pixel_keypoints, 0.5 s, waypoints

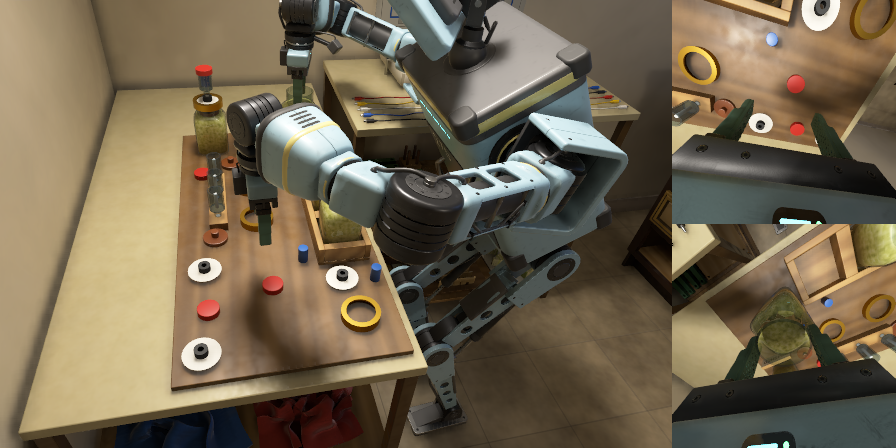R -90 -316 1188, -6 77 64, -5 64 -77, 67. L -135 -3 889, -5 77 63, 23 63 -75, 81. Base. Camera 735, 5 -77 -64

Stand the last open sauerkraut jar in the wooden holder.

R486255427489322428480342435 L423414500 B500500500
